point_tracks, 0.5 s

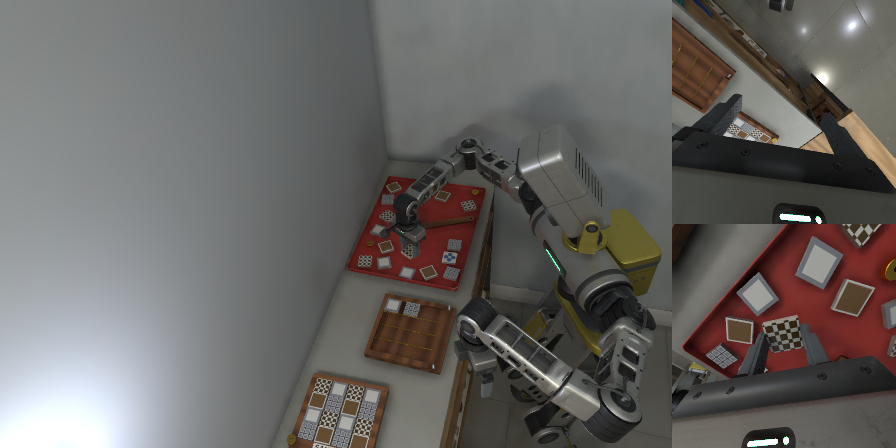R 247 86 1843, 16 69 71, -65 -46 60, 44. L 318 329 1260, 16 69 71, 19 68 -71, 110. Base. Camera 1466, -16 -69 -71
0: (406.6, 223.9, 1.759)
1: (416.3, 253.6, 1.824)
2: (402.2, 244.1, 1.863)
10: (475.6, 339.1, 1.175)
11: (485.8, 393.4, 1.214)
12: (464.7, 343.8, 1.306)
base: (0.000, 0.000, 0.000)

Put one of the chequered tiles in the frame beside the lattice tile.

0: (415.4, 245.9, 1.674)
1: (425.3, 274.1, 1.745)
2: (410.0, 267.7, 1.772)
10: (475.7, 339.2, 1.175)
11: (485.8, 393.5, 1.214)
12: (464.8, 343.9, 1.306)
